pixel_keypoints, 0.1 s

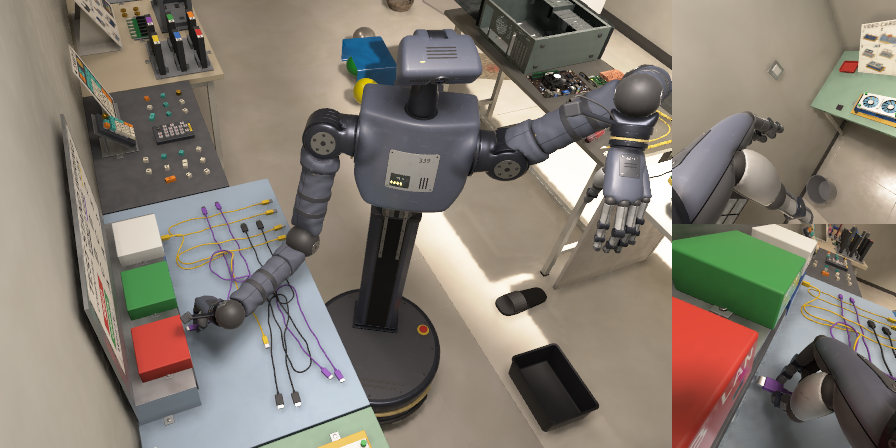R -386 281 1583, -38 68 62, -35 -73 58, 2, tips 14 35 124, 16 59 127, 7 45 62, -10 43 56, -22 42 50. L 463 -7 1013, -5 67 74, 11 -73 67, 96, tips 15 12 123, 21 -106 124, 4 -106 125, -13 -107 122, -28 -104 102. Base. Camera 1423, 5 -67 -74

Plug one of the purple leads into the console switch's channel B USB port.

R372610500362651502361645498t504527489i505471487m500500500r500500500l501500500 L785419500 B500500500
